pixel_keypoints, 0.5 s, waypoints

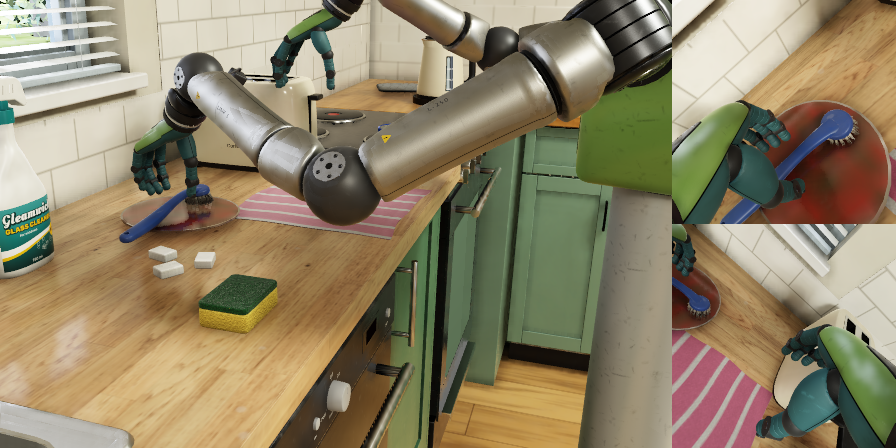R -58 -267 1345, -1 95 32, -97 -9 24, 83, tips 15 -3 124, 21 95 126, 4 96 125, -12 96 122, -28 98 106. L -266 -63 1199, 7 90 43, 84 18 -52, 48, tips 15 -15 125, 21 -79 126, 4 -79 126, -13 -79 122, -27 -80 109. Camera 391, 1 -95 -32

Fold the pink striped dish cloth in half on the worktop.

R489240520509338521468335519t501521499i500489500m500492500r500491500l500493503 L383315509411425503369416506t500509500i500491500m500491500r500492500l500491500
